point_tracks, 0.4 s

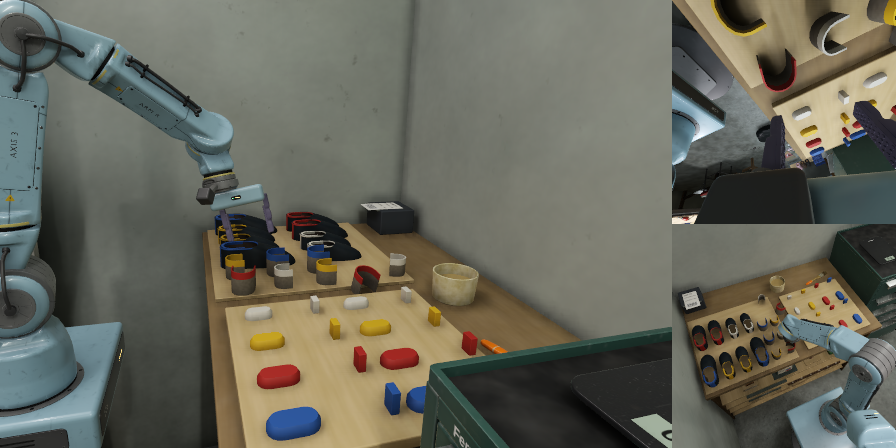R -205 21 913, 21 97 11, 97 -22 10, 69. Camera 416, 3 -96 -28
0: (217.4, 174.1, 0.899)
1: (209.8, 238.4, 0.908)
2: (254.1, 228.3, 0.917)

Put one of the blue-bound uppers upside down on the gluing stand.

0: (201.4, 187.2, 0.954)
1: (215.0, 246.6, 0.938)
2: (246.6, 227.5, 0.998)
